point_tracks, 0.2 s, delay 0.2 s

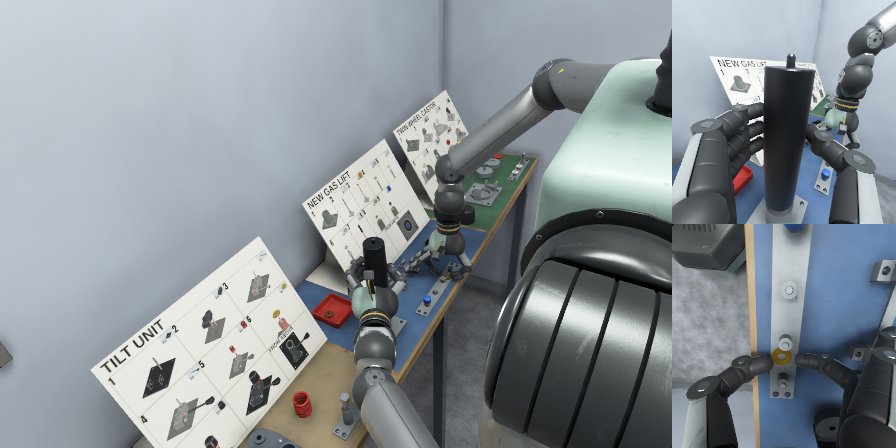R 296 141 1225, 8 87 49, -89 -16 43, 21, tips 0 -20 129, 23 102 130, 0 19 131, -23 102 129. L 86 100 989, 7 -56 83, 99 -6 -13, 42, tips 0 31 144, 23 -28 146, 0 -29 146, -23 -28 146. Base. Camera 828, -12 -83 -54
0: (446.6, 237.4, 1.166)
1: (452.5, 276.8, 1.216)
2: (437.3, 273.6, 1.234)
3: (0.000, -0.020, 0.129)
4: (0.023, 0.102, 0.130)
5: (0.000, 0.019, 0.131)
6: (-0.023, 0.102, 0.129)
10: (374.2, 308.0, 0.890)
11: (388.7, 268.3, 0.985)
12: (360.0, 269.5, 0.993)
13: (0.000, 0.031, 0.144)
14: (0.023, -0.028, 0.146)
15: (0.000, -0.029, 0.146)
16: (-0.023, -0.028, 0.146)
base: (0.000, 0.000, 0.000)

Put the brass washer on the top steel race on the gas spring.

0: (446.8, 238.8, 1.167)
1: (452.8, 278.1, 1.218)
2: (437.4, 274.8, 1.236)
4: (0.023, 0.102, 0.129)
5: (0.000, 0.019, 0.130)
6: (-0.023, 0.103, 0.129)
10: (374.1, 308.1, 0.890)
11: (385.2, 268.5, 0.986)
12: (363.3, 269.4, 0.992)
13: (0.000, -0.009, 0.127)
14: (0.023, -0.003, 0.138)
15: (0.000, -0.005, 0.139)
16: (-0.023, -0.003, 0.137)
